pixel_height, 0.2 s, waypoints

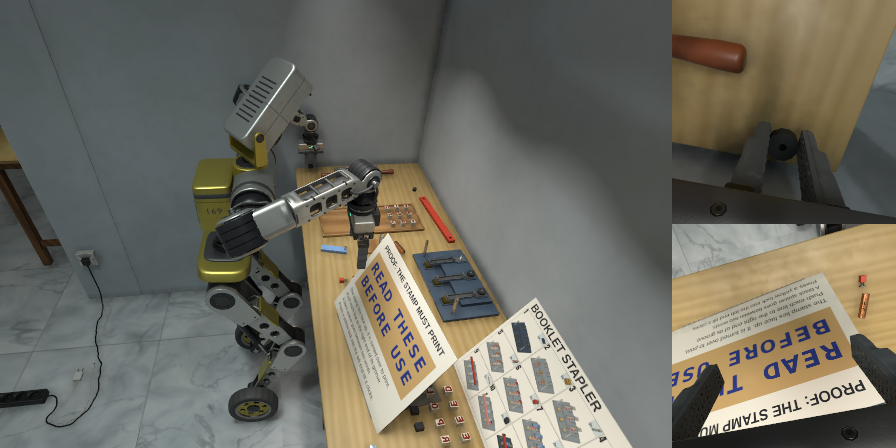R 78 685 765, 0 100 0, -11 0 99, 110. L -82 972 1638, 0 100 0, -99 0 -13, 24. Base. Camera 1009, 2 63 78, 100 -4 0

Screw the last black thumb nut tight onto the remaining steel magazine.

R356246324 L307162063500501500494 B500500500
